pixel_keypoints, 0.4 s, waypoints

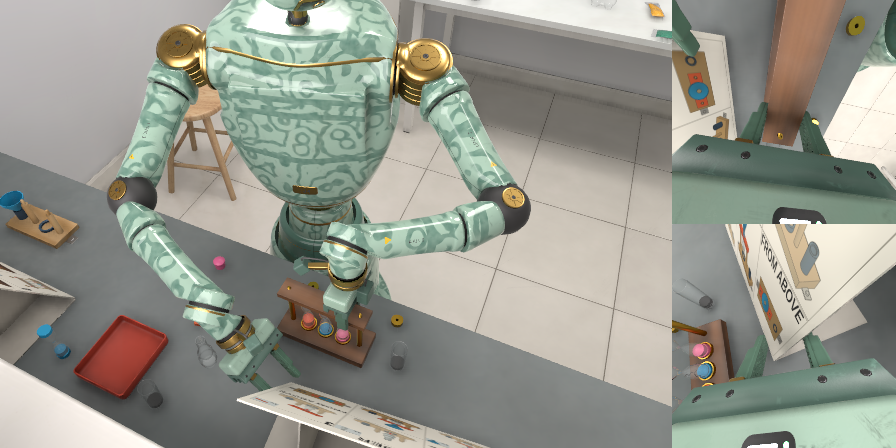R -96 298 961, 60 74 31, -52 65 -56, 48. L 25 174 1008, 3 66 75, 44 -68 59, 43. Base. Camera 1002, -2 -66 -75

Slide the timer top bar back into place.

R410650523460694520442733525 L511578500517616497506648503 B500500500
